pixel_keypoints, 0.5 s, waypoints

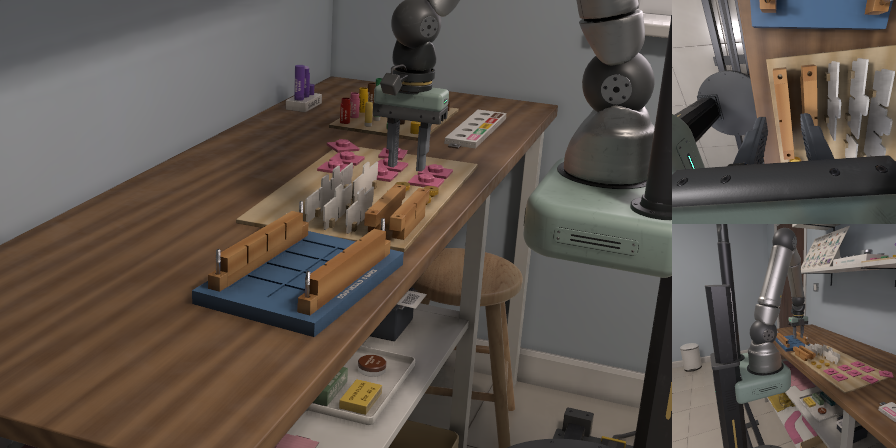R 115 -102 1697, -4 93 36, -93 -17 33, 36. Base. Camera 639, 4 -93 -36

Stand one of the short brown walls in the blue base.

R578331527590439526558432526 B500500500
